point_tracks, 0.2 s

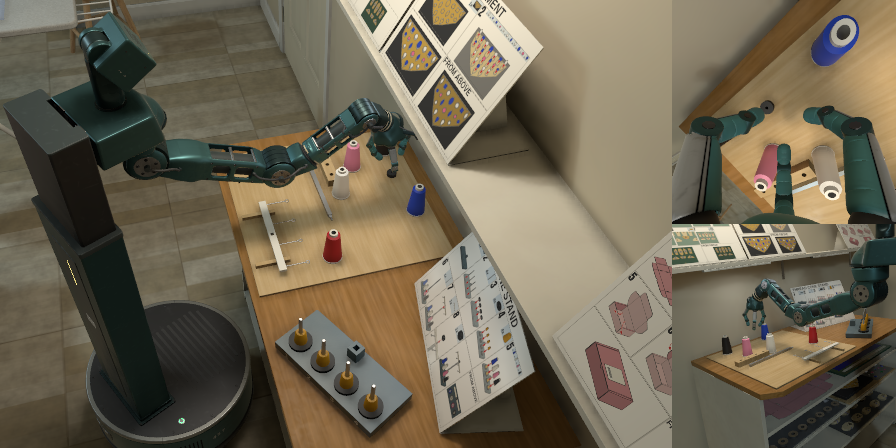R 159 -188 1954, 15 58 80, -77 58 -28, 53, tips 0 -35 152, 30 17 153, -30 17 153. Base. Camera 1440, 4 -67 -74
0: (386.7, 128.1, 1.858)
1: (399.9, 150.1, 1.964)
2: (380.8, 164.3, 1.944)
3: (0.000, -0.035, 0.152)
4: (0.030, 0.017, 0.153)
5: (-0.030, 0.017, 0.153)
base: (0.000, 0.000, 0.000)

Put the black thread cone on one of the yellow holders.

0: (386.6, 113.6, 1.887)
1: (400.4, 134.1, 1.994)
2: (382.8, 149.5, 1.974)
4: (0.030, 0.018, 0.153)
5: (-0.031, 0.017, 0.153)
base: (0.000, 0.000, -0.001)
